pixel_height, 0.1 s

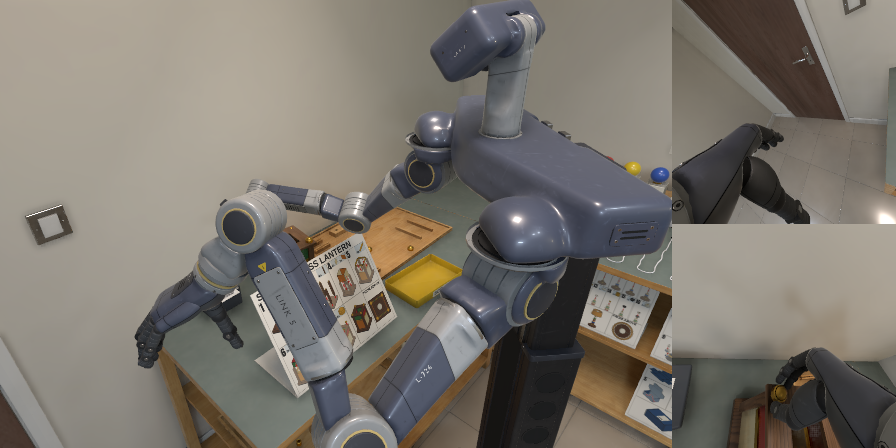R -286 751 1262, 0 100 0, -16 0 99, 25, tips 15 27 125, 24 67 126, 6 67 125, -11 43 56, -22 42 51. L -225 458 466, 0 100 0, 100 0 6, 96, tips 15 12 123, 21 -106 124, 4 -106 125, -13 -107 122, -28 -104 102. Base. Camera 963, -2 49 87, 100 4 0

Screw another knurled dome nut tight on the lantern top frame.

R260234211500458500502t500499500i500501500m500500500r500500501l501500500 L195343504 B500500500
